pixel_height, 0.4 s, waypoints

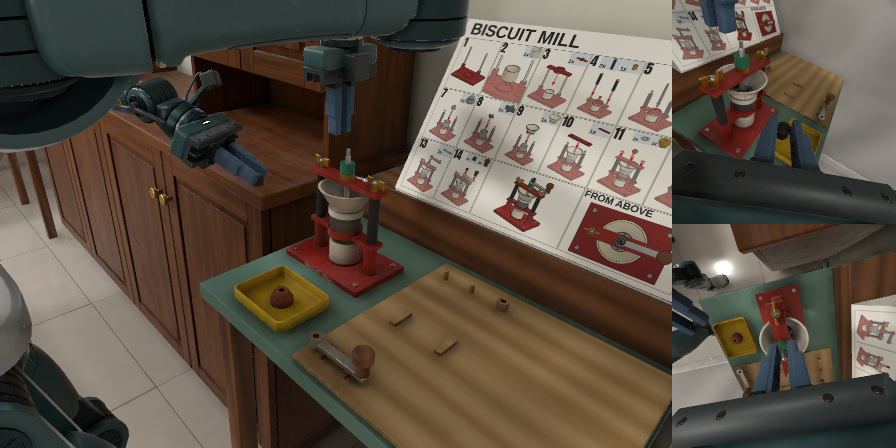R 13 222 755, 1 100 0, 73 -1 68, 11. L -117 287 702, 82 42 -38, -42 -1 -91, 17. Base. Camera 466, 2 47 88, 100 -3 0

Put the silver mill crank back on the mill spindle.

R332166234499500501525 L254172179500500500483 B500500500
